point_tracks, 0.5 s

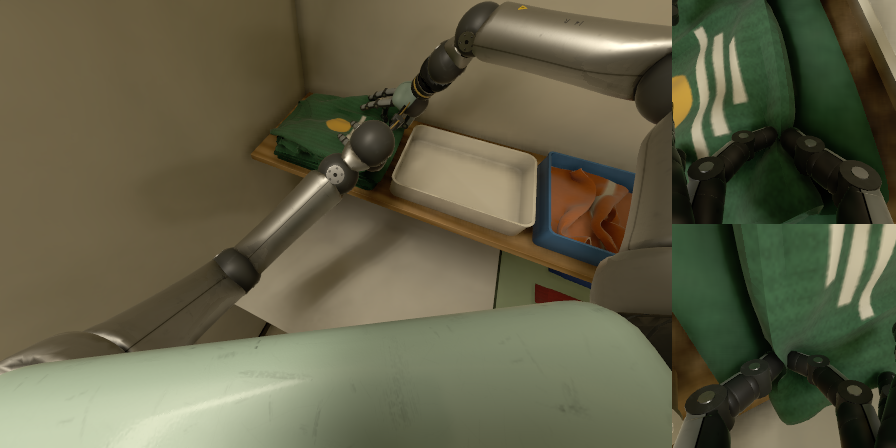R 161 -310 703, -30 10 95, -80 -57 -19, 0, tips 0 -9 145, 23 86 141, 0 8 147, -23 84 143. L 85 -185 632, 10 -20 98, 65 76 9, 1, tips 0 6 144, 23 -88 141, 0 -12 147, -23 -87 141. Base. Head -6 59. Camera 1652, 0 -52 -86
0: (413.0, 95.4, 0.589)
1: (390.8, 122.3, 0.705)
2: (385.8, 117.9, 0.701)
3: (0.000, -0.009, 0.145)
4: (0.023, 0.086, 0.141)
5: (0.000, 0.008, 0.147)
6: (-0.023, 0.084, 0.143)
10: (368.3, 150.1, 0.515)
11: (368.9, 157.7, 0.633)
12: (364.0, 151.8, 0.631)
13: (0.000, 0.006, 0.144)
14: (0.023, -0.088, 0.141)
15: (0.000, -0.012, 0.147)
16: (-0.023, -0.087, 0.141)
base: (0.000, 0.000, 0.000)
head: (-0.110, 1.026)

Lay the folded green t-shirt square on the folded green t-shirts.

0: (421.4, 92.5, 0.575)
1: (397.2, 119.9, 0.691)
2: (392.2, 115.4, 0.687)
3: (0.000, 0.023, 0.123)
4: (0.023, 0.079, 0.144)
5: (0.000, -0.040, 0.107)
6: (-0.023, 0.078, 0.145)
10: (375.9, 147.5, 0.500)
11: (374.9, 155.6, 0.618)
12: (370.1, 149.6, 0.616)
13: (0.000, -0.015, 0.132)
14: (0.023, -0.084, 0.143)
15: (0.000, 0.025, 0.125)
16: (-0.023, -0.086, 0.143)
